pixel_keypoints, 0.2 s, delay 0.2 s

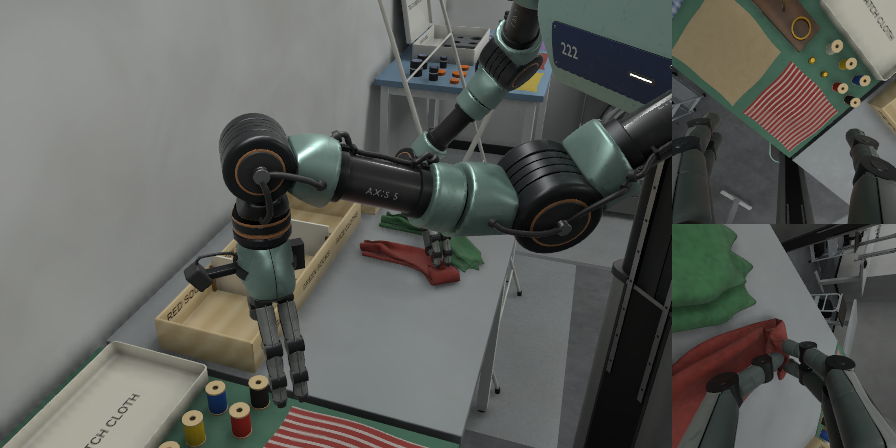R 223 77 1392, 20 90 -38, 14 -41 -90, 0, tips 0 -8 145, 12 6 147, -12 6 148. L -73 140 740, 1 87 50, -34 -46 82, 126, tips 0 75 145, 12 -74 147, -12 -74 147. Base. Camera 800, -1 -87 -50

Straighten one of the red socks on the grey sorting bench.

R588478500601557504605550499t500510496i500492496m500491496 L428549500 B500500500
